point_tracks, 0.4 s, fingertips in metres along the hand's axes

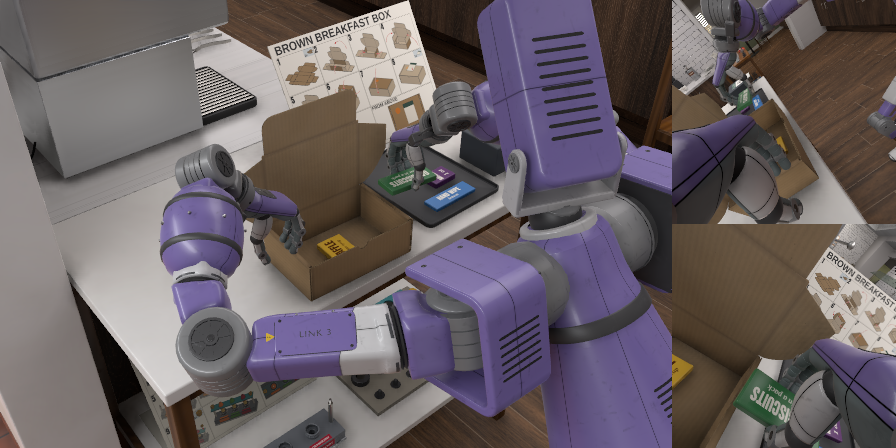R 138 -92 1444, 2 80 60, -54 -50 67, 45, tips 15 18 124, 21 78 125, 4 79 125, -13 79 122. L -97 46 1250, 2 80 60, -81 37 -46, 36, tips 15 -21 124, 21 -72 125, 4 -73 125, -12 -73 121. Base. Camera 1783, -2 -80 -60
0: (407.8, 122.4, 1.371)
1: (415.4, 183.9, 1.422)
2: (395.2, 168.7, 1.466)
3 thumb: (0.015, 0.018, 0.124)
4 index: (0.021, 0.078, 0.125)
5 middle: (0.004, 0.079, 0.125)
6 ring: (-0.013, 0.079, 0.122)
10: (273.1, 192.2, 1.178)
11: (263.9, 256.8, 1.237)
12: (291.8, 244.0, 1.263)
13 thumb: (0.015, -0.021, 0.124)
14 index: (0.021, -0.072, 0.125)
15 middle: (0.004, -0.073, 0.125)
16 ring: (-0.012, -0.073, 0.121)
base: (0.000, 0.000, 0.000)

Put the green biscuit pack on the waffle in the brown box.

0: (361.3, 141.6, 1.322)
1: (369.3, 202.5, 1.377)
2: (353.2, 190.3, 1.410)
3 thumb: (0.015, 0.034, 0.121)
4 index: (0.021, 0.069, 0.124)
5 middle: (0.004, 0.074, 0.125)
6 ring: (-0.013, 0.078, 0.122)
10: (273.2, 192.4, 1.178)
11: (264.0, 257.0, 1.237)
12: (292.0, 244.2, 1.263)
